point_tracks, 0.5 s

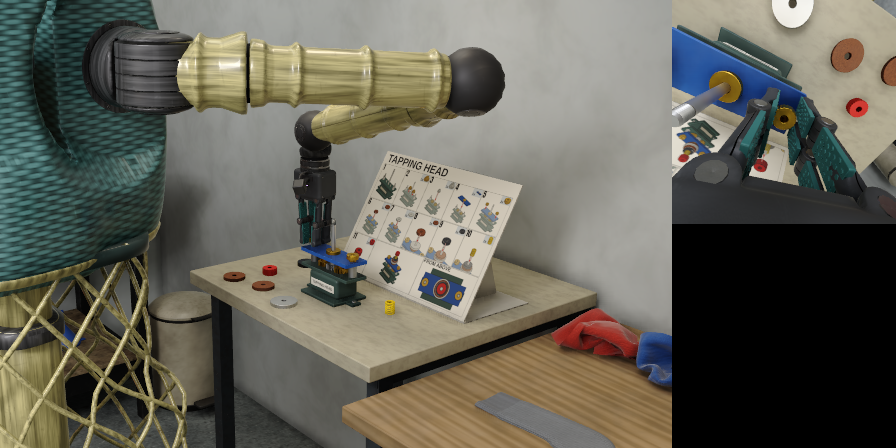R -45 24 2026, 0 96 28, -73 -19 65, 21. Base. Camera 708, 1 -96 -28
0: (314.0, 180.6, 1.993)
1: (321.1, 236.0, 2.013)
2: (307.4, 232.2, 2.040)
base: (0.000, 0.000, 0.000)

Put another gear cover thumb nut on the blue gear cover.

0: (314.0, 180.7, 1.994)
1: (312.9, 235.4, 2.018)
2: (315.0, 232.9, 2.036)
